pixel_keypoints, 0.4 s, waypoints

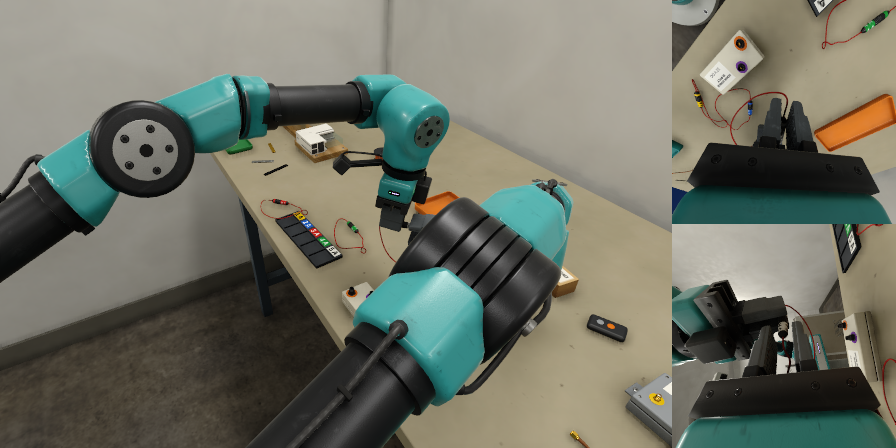R 139 11 748, -94 -16 30, 6 79 61, 22. L 99 -9 766, -9 77 63, 34 -57 74, 11. Camera 600, -4 -81 -59

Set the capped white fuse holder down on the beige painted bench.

R654530509580511500583514519 L568404500556486495554496505
